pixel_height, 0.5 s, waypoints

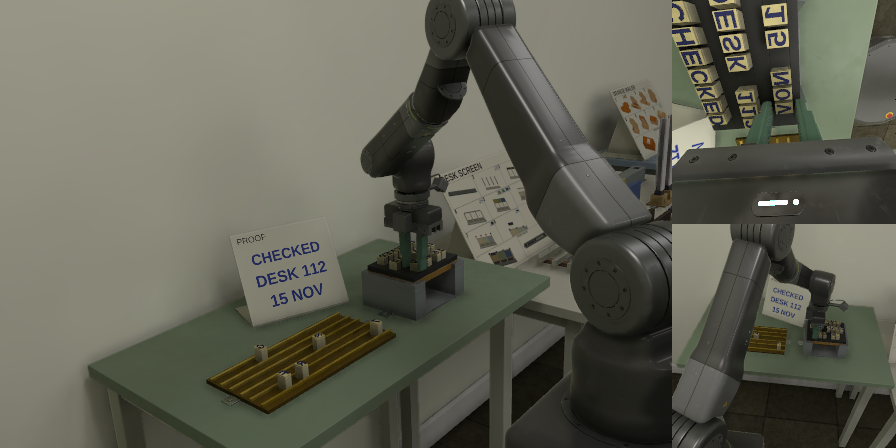R 127 503 1309, 0 100 0, 74 0 -68, 27. Base. Camera 609, -2 30 95, 100 6 0

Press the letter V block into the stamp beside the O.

R413250131500500500508 B500500500
